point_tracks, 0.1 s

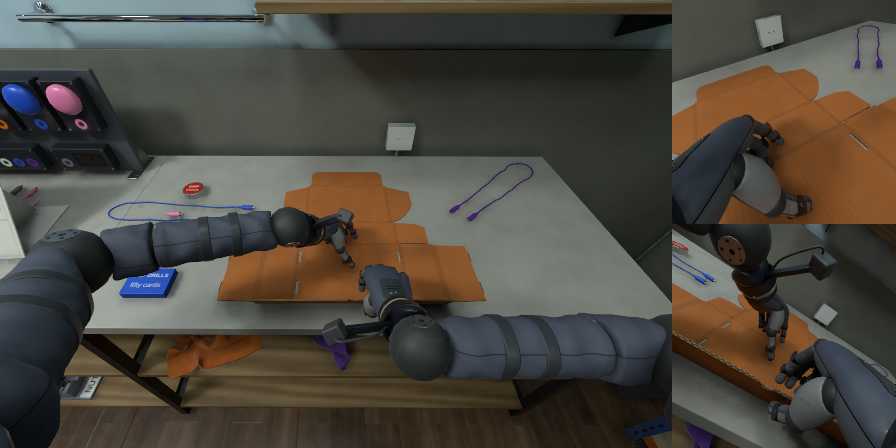R 58 141 574, -14 45 88, -1 -89 45, 23, tips 15 27 125, 21 64 125, 4 66 125, -12 61 122, -28 63 109. L 37 59 714, 47 67 57, -17 71 -69, 50, tips 20 -3 125, 16 -93 126, 6 -44 73, -10 -40 65, -22 -39 59. Base. Head 10 45. Camera 563, 0 -71 -71
0: (382.5, 278.3, 0.468)
1: (365.5, 307.0, 0.565)
2: (364.4, 284.6, 0.584)
3: (0.015, 0.027, 0.125)
4: (0.021, 0.064, 0.125)
5: (0.004, 0.066, 0.125)
6: (-0.012, 0.061, 0.122)
7: (-0.028, 0.063, 0.109)
10: (325.9, 213.2, 0.645)
11: (348.1, 259.0, 0.690)
12: (352.1, 236.9, 0.738)
13: (0.020, -0.003, 0.125)
14: (0.016, -0.093, 0.126)
15: (0.006, -0.044, 0.073)
16: (-0.010, -0.040, 0.065)
17: (-0.022, -0.039, 0.059)
base: (0.000, 0.000, 0.000)
head: (0.178, 0.789)

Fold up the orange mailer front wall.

0: (382.4, 277.7, 0.470)
1: (365.4, 306.0, 0.567)
2: (364.4, 284.8, 0.585)
3: (0.015, 0.026, 0.125)
4: (0.021, 0.060, 0.126)
5: (0.004, 0.062, 0.126)
6: (-0.012, 0.056, 0.122)
7: (-0.028, 0.058, 0.109)
10: (325.7, 216.8, 0.652)
11: (346.9, 263.3, 0.694)
12: (351.3, 239.7, 0.746)
13: (0.015, 0.001, 0.125)
14: (0.015, -0.094, 0.125)
15: (0.006, -0.044, 0.072)
17: (-0.021, -0.039, 0.059)
